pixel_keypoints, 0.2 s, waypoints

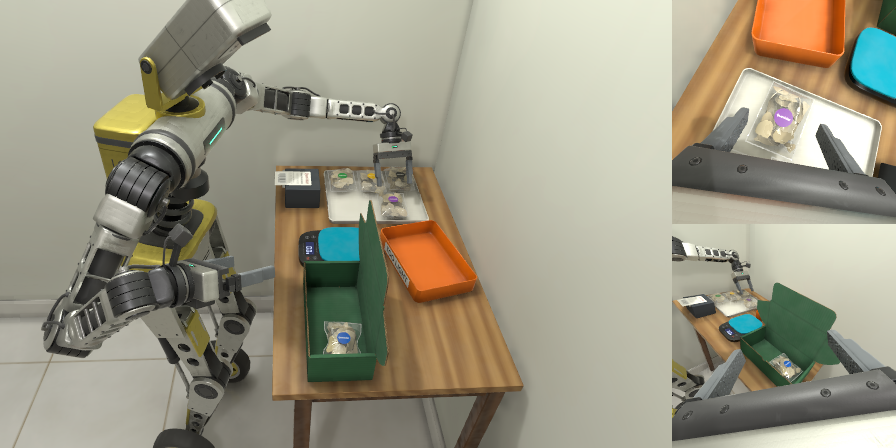R -159 77 885, 70 -14 71, 72 9 -69, 110. L 184 -134 1565, 8 99 11, -97 11 -23, 90. Base. Camera 971, 7 -77 -63

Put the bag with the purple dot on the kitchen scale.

R350585500 L553394508540452508572448506 B500500500
